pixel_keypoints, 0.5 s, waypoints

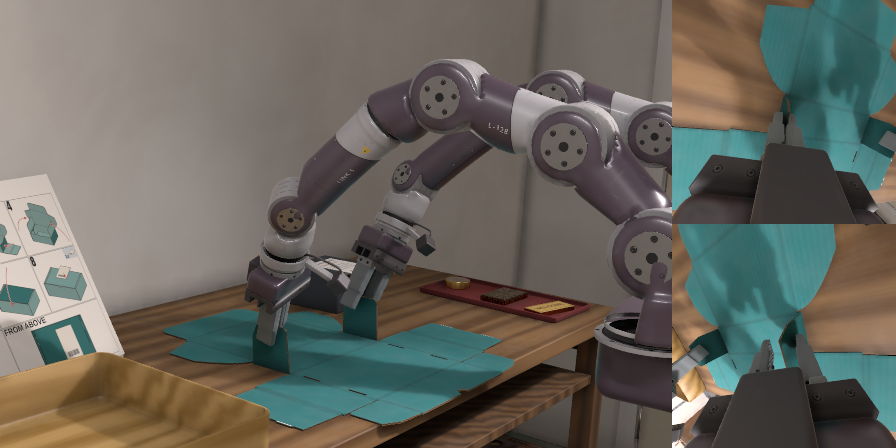R 36 131 1709, -43 90 -5, 57 31 76, 34. L -98 160 1525, -18 82 54, 54 -38 75, 6. Base. Camera 503, 5 -98 -18

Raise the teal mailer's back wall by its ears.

R538547486498640486513651484 L445564501442650505426670499 B500500500
